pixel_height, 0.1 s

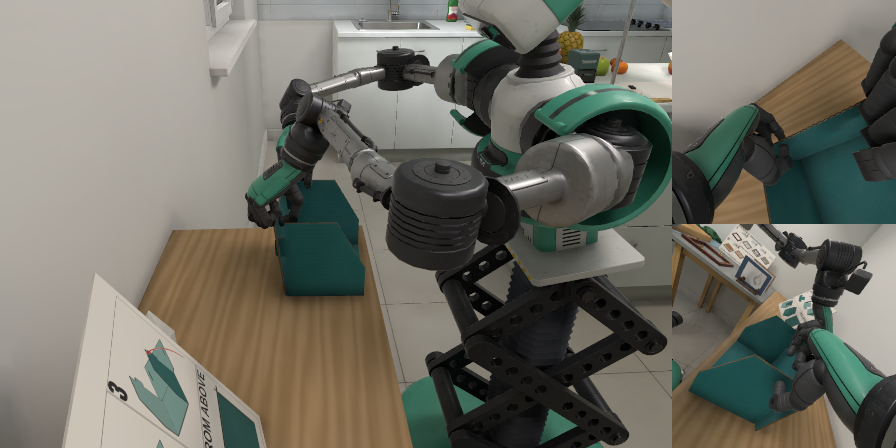R -53 417 907, 5 92 -39, 7 -39 -92, 28, tips 17 17 107, 16 76 107, 6 43 75, -10 40 66, -21 39 60. L -100 434 780, 13 99 3, 98 -13 13, 0, tips 17 -37 105, 19 -52 107, 6 -45 63, -10 -43 56, -22 -42 51. Base. Camera 555, 0 48 88, 100 -1 0

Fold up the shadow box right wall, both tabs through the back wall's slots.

R307190138500500500499t499501500i500501500m500501501r500500500l500500500 L281232114500500499501t503489496i503512493m500500500r500500500l501501501
